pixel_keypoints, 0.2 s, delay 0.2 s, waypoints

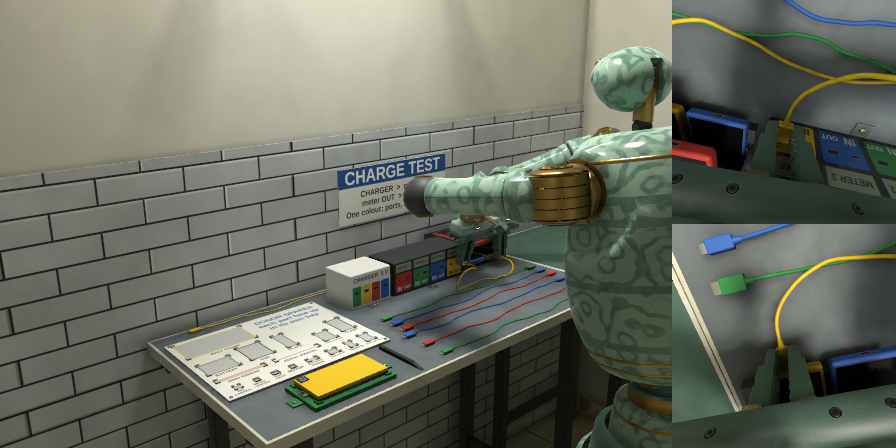R 469 87 1847, 4 97 25, -79 18 -58, 11. L 343 95 1743, -10 88 46, -79 21 -57, 15. Base. Camera 604, -3 -97 -26

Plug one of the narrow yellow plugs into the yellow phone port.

R663483500666541502657545499 L634492499623552502627549497 B500500500
